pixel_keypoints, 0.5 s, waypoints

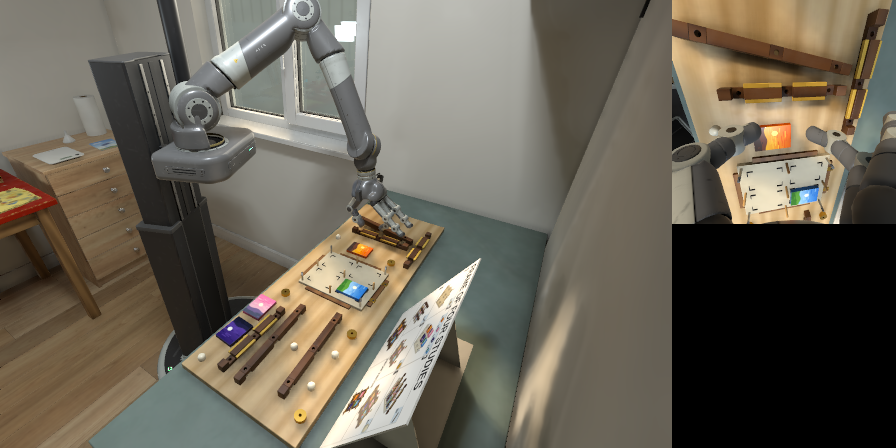R 122 5 1171, 14 88 46, 81 17 -56, 57, tips 0 -42 166, 30 124 157, 0 39 168, -30 125 157. Base. Camera 729, 1 -84 -54

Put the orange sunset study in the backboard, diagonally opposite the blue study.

R529459482527501495527518464t500500500i500500500m500501500r500500500 B500500500
